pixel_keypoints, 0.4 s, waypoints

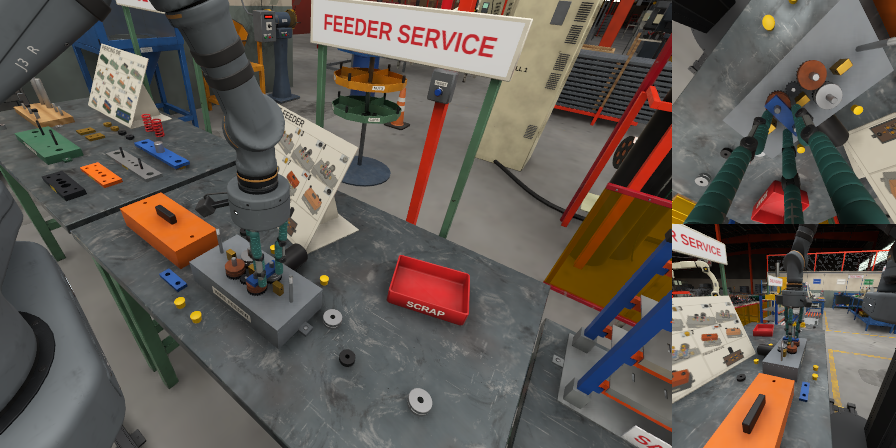R -139 93 639, -7 80 60, -79 -41 45, 35. Base. Camera 1385, 7 -80 -60

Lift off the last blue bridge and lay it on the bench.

R425479465438562473422546466 B500500500
